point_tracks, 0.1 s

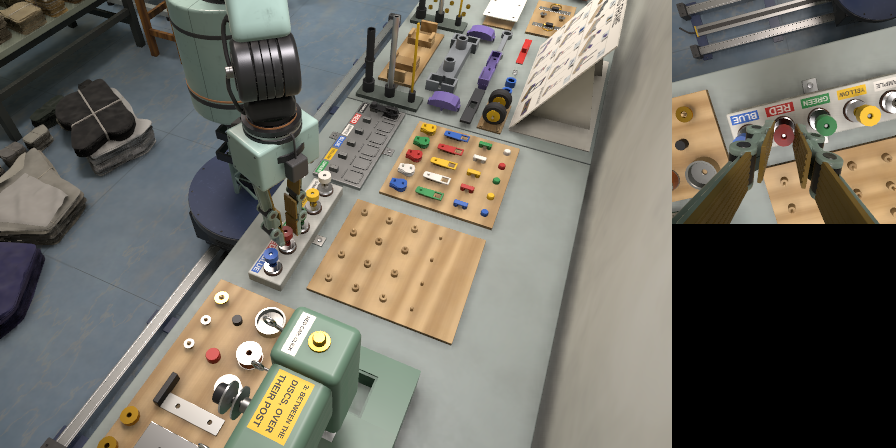R -95 6 948, 0 65 76, 73 -52 44, 27. Base. Camera 1590, 0 -65 -76
0: (278.5, 180.6, 0.856)
1: (274.1, 233.3, 0.937)
2: (293.7, 219.8, 0.958)
base: (0.000, 0.000, 0.000)

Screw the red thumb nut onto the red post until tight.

0: (278.5, 180.6, 0.856)
1: (276.1, 237.7, 0.930)
2: (291.7, 215.7, 0.965)
